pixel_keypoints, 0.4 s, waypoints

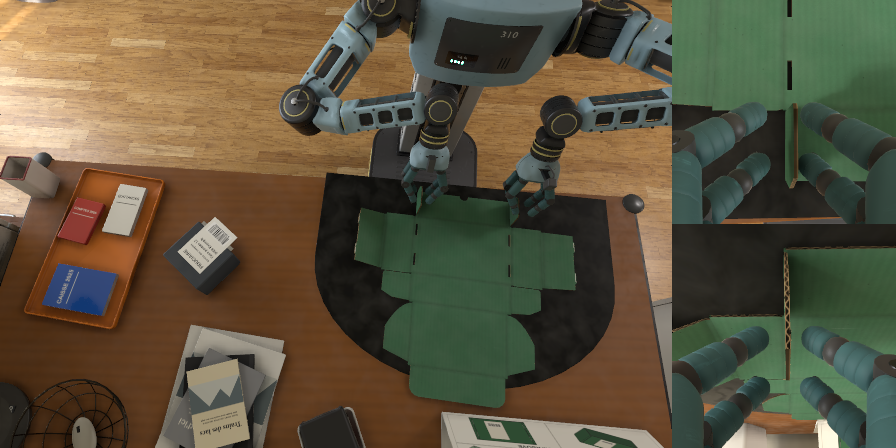R 200 -72 984, -5 76 65, 99 13 -7, 19, tips 19 -17 131, 19 18 131, -19 18 131, -19 -17 132. L 432 -43 971, -5 76 64, -99 -13 7, 19, tips 19 17 131, 19 -18 131, -19 -17 131, -19 17 131. Base. Camera 980, -2 -34 -94

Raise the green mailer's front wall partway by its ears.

R593392518578456516587458517t500510500i500492500m500492500r500511500 L700410519677474517686475518t500491500i500508500m500510500r500490500 B500500500
